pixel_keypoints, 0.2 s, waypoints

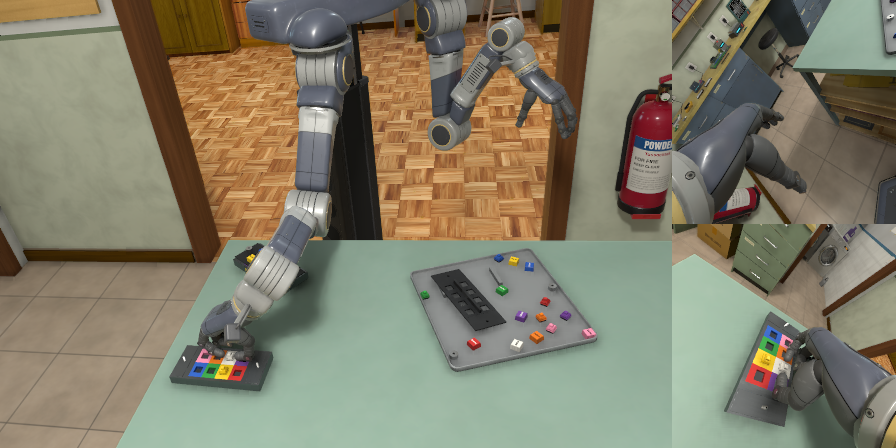R -190 244 1049, 11 82 57, -94 -9 32, 10, tips 17 29 106, 18 65 108, 7 43 67, -10 41 59, -22 41 53. L 494 -230 1381, 12 82 56, -72 -31 62, 96, tips 15 12 123, 21 -106 124, 4 -106 125, -13 -107 122, -28 -104 102. Base. Camera 775, -12 -82 -55

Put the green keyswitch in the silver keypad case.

R380626500404700499387696500t501500500i500500500m500500506r500500504l501499504 L707284500681348500727363500 B500500500
